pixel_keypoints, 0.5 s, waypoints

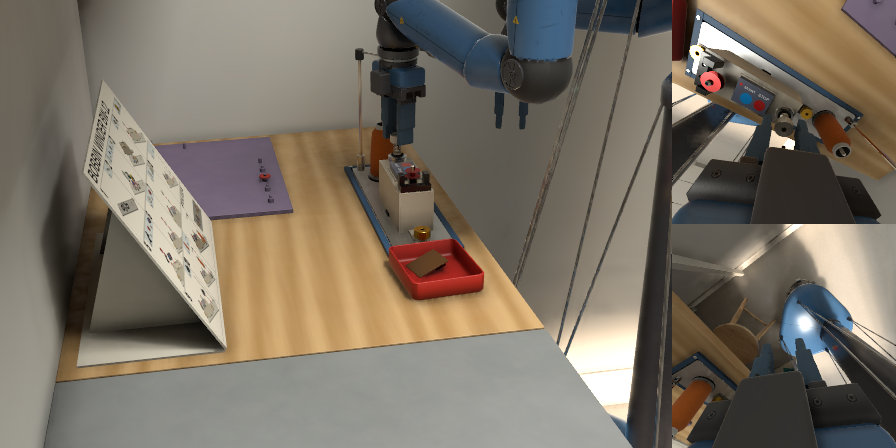R 332 -196 1813, 3 91 41, 98 5 -18, 33. L 106 -155 1637, 2 91 40, -49 -34 80, 34. Base. Camera 1480, -3 -91 -41

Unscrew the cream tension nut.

R675253500 L561262500568358499553372501 B500500500
